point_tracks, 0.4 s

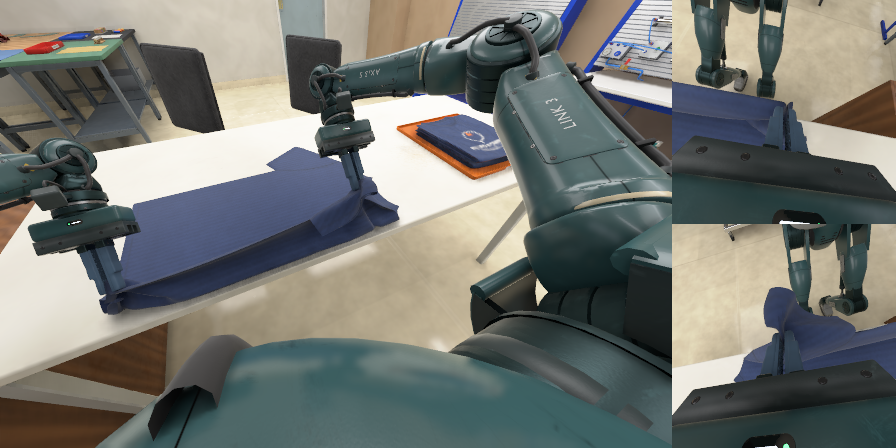R 45 -84 467, 29 95 6, -91 30 -29, 5. L -371 100 370, 30 95 6, -91 31 -29, 5. Base. Camera 431, 0 -69 -72
0: (340.0, 126.3, 0.460)
1: (361.9, 181.2, 0.470)
2: (351.6, 184.1, 0.463)
10: (82.9, 214.5, 0.362)
11: (100.8, 286.7, 0.366)
12: (119.2, 280.8, 0.374)
base: (0.000, 0.000, 0.000)

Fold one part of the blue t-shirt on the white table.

0: (341.4, 127.5, 0.457)
1: (362.5, 183.1, 0.466)
2: (354.0, 185.4, 0.460)
10: (81.9, 216.6, 0.359)
11: (99.5, 289.6, 0.363)
12: (119.0, 283.3, 0.371)
base: (0.004, 0.000, 0.000)
